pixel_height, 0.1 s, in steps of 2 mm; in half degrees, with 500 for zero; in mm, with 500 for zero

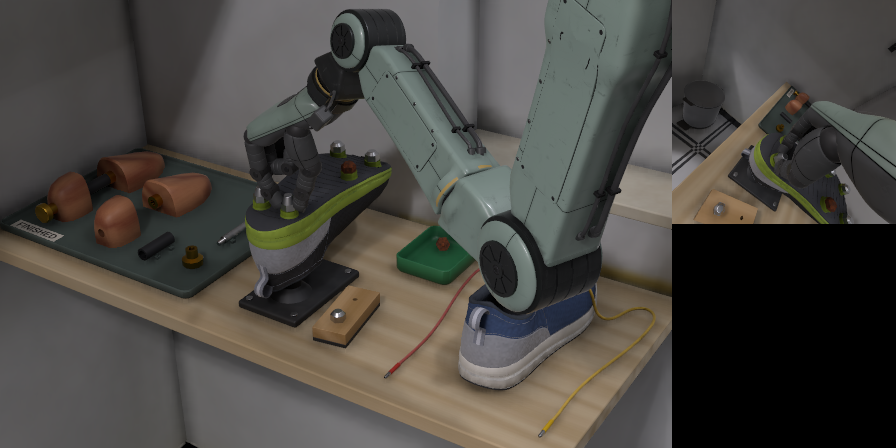R -89 673 1282, 3 100 5, -86 0 51, 2, tips 16 41 148, 22 70 150, 8 53 80, -13 49 71. Camera 1647, -2 49 87, 100 4 0

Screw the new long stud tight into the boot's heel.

R287196488497524503498t511543478i508458476m500500498r500501498
